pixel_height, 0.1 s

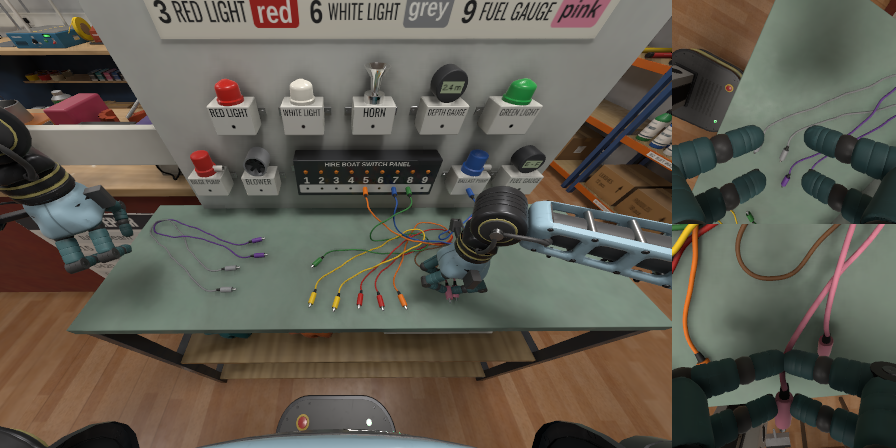R 236 456 228, 0 100 0, 99 0 -10, 0, tips 19 -6 109, 19 6 109, -19 11 108, -19 -11 108. L -382 327 231, 0 100 -1, -48 0 88, 25, tips 19 20 109, 19 -21 109, -19 -21 109, -19 21 109. Base. Head 0 48. Camera 503, 0 74 67, 100 0 0

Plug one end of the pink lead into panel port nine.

R451267094499531500500t500508494i500489491m500488492r500511493 L120249176500500500499t500500500i500500501m500500501r500500501 B500500500 E500500
